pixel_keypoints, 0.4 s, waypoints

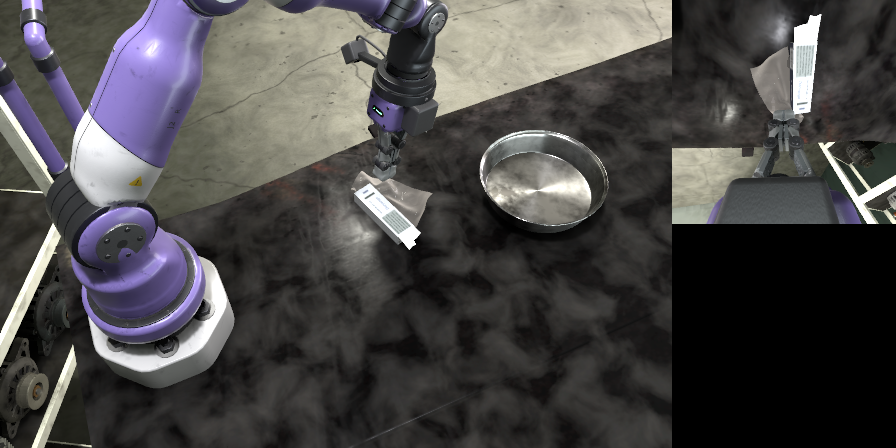R 61 -69 771, -11 68 72, -79 39 -48, 0. Camera 1545, -6 -59 -81

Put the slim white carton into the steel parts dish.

R567302506554417505543425506
